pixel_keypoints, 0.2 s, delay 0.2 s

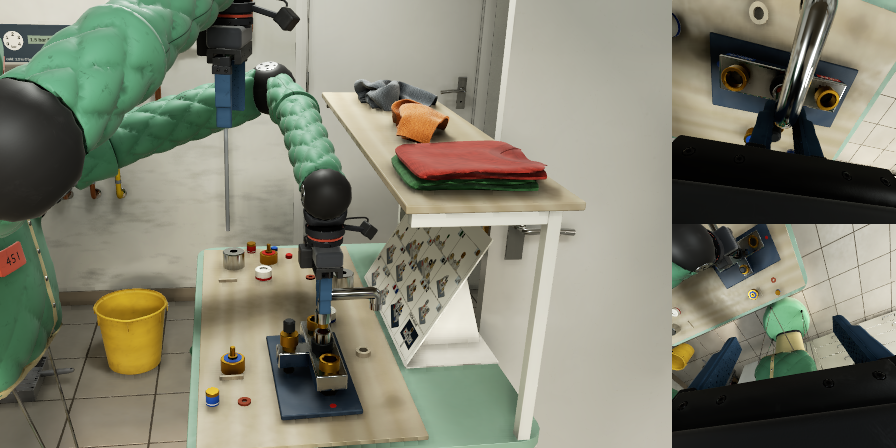R -151 -165 1063, -3 94 34, -3 34 -94, 110. L -23 144 1330, -3 94 35, 18 35 -92, 21. Camera 1593, 3 -94 -35

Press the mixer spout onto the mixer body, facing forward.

R394202501402316500388343500 L488535505488632508485620501
